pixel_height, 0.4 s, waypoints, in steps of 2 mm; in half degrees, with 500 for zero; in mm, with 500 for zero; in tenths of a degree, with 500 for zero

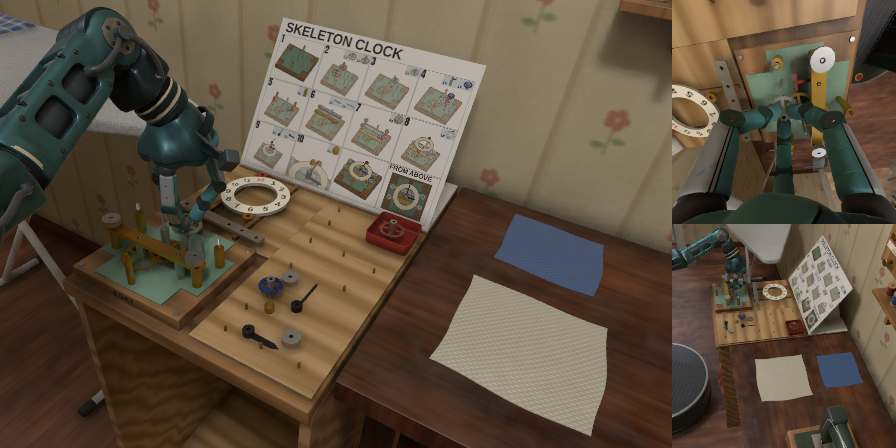R -172 412 572, 0 100 0, -91 0 -41, 8, tips 0 -13 152, 11 6 152, -10 6 152. Base. Camera 1263, 5 58 81, 100 -9 0

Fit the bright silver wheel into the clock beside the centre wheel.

R185214425500500500492t500503499i496496498m503497498 B500500500
